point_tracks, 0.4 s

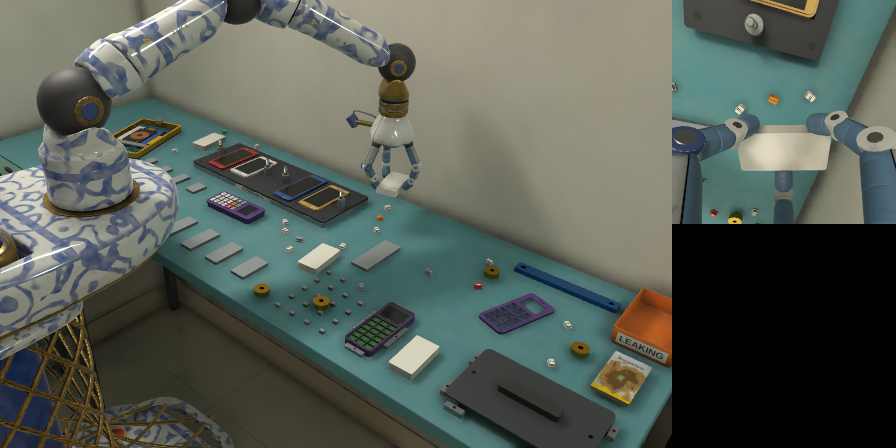R 113 -96 1380, -2 86 51, 84 -26 47, 54, tips 0 -33 146, 28 15 146, -34 19 147. Base. Camera 1516, 2 -86 -51
0: (391.3, 125.4, 1.318)
1: (373.8, 182.2, 1.362)
2: (401.5, 174.2, 1.397)
3: (0.000, -0.033, 0.146)
4: (0.028, 0.015, 0.146)
5: (-0.034, 0.019, 0.147)
base: (0.000, 0.000, 0.000)

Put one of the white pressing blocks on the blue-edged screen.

0: (346.6, 113.1, 1.357)
1: (333.0, 167.5, 1.406)
2: (356.9, 162.8, 1.429)
3: (0.000, -0.029, 0.144)
4: (0.023, 0.014, 0.145)
5: (-0.025, 0.014, 0.145)
